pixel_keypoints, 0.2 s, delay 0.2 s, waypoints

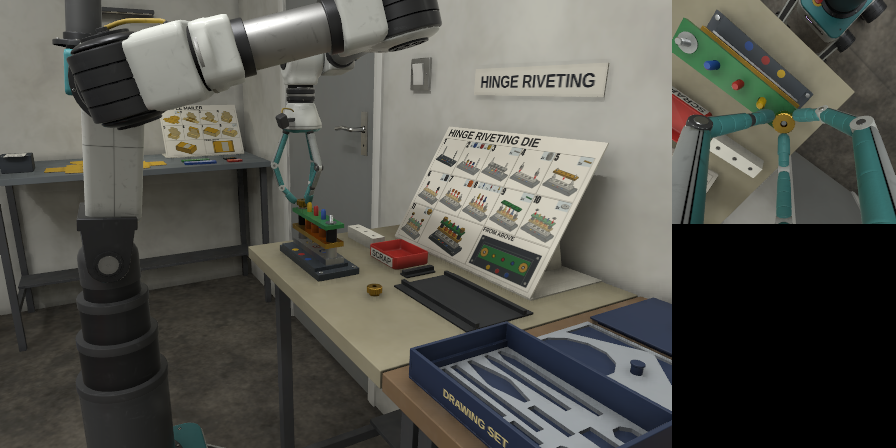R -72 -57 1067, 0 96 27, -60 -21 77, 26, tips 0 -19 199, 17 9 199, -17 9 200. Base. Camera 356, 0 -96 -27

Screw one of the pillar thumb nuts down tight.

R465375500473461497460455502t500497500i503502500m497502500 B500500500
